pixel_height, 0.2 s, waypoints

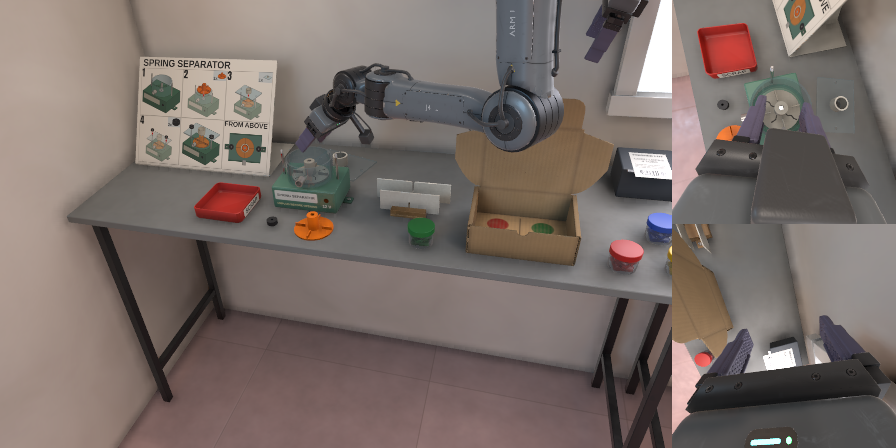R 512 362 1120, -22 94 26, 34 -17 92, 94. L -96 536 1113, -51 74 44, 65 0 76, 49. Base. Camera 697, -4 57 82, 100 7 0

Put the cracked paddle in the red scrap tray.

R594042336499501500500 L308143150500500500488 B500500500
